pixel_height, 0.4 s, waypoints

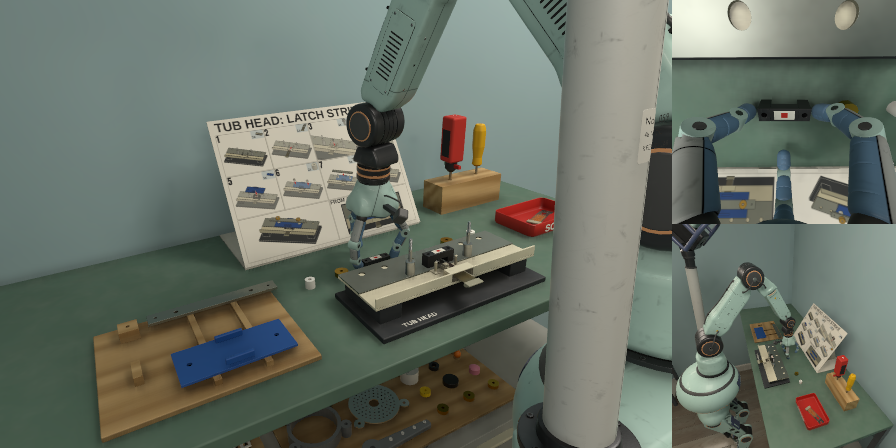R 49 396 796, -4 100 7, -100 -5 3, 72, tips 0 -44 147, 38 22 147, -38 22 147. Base. Camera 422, -2 39 92, 100 4 0

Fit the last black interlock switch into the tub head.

R369251026500499500490t500505499i495497499m504498500 B499500500
